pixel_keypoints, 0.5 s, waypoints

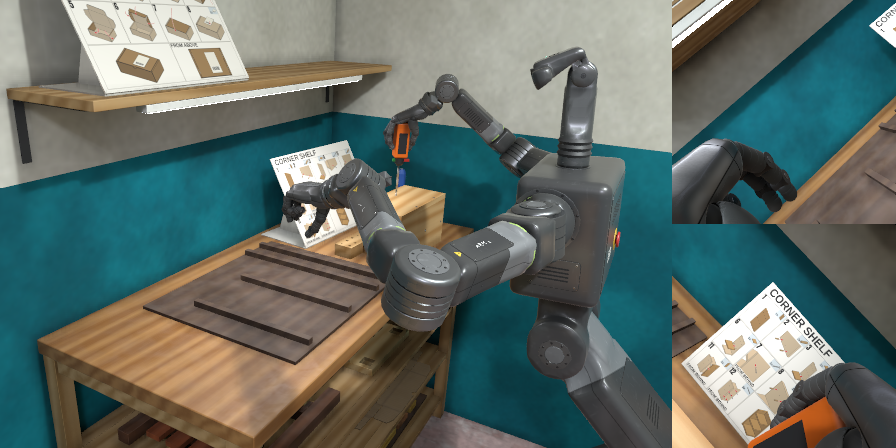R 193 -236 1759, -13 90 41, -93 -25 26, 34, tips -3 21 121, 22 65 124, 6 74 125, -13 67 121, -28 68 109. L -74 0 1230, -33 74 58, 62 64 -45, 38, tips 15 -20 124, 24 -73 125, 6 -73 125, -10 -40 66, -21 -39 60. Base. Camera 689, 3 -94 -34

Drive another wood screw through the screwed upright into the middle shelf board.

R567336506567396505556392503t518528495i499491497m499490498r501496499l500500500 L481433501474513500456484502t500500500i500500500r500500501l501500500 B500500500
